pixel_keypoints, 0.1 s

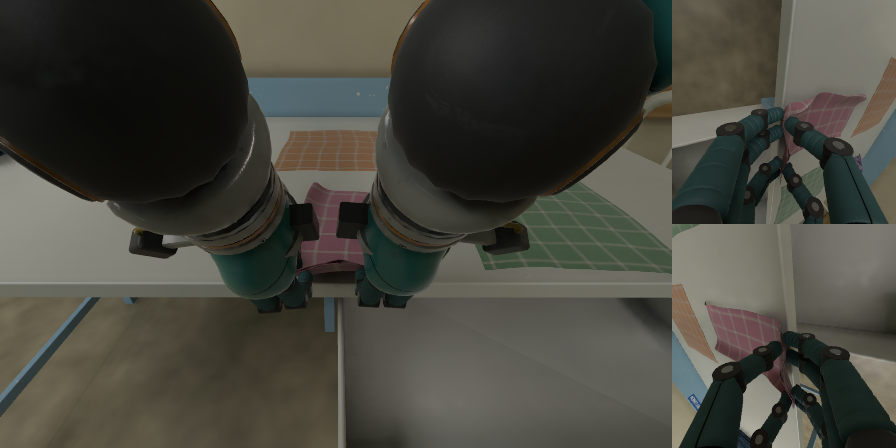R 40 46 317, -6 38 92, -6 92 -38, 0, tips 0 -10 147, 12 7 148, -12 7 148. L -44 48 313, 9 39 92, -5 -92 39, 0, tips 0 9 147, 12 -8 148, -12 -7 149. Base. Head 0 34. Camera 1058, 0 -83 -56

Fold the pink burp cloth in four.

R573460442539541453539569448t500505498i500494499m500494498 L411464441454545453454573447t500495497i500507498m500507497 E500499
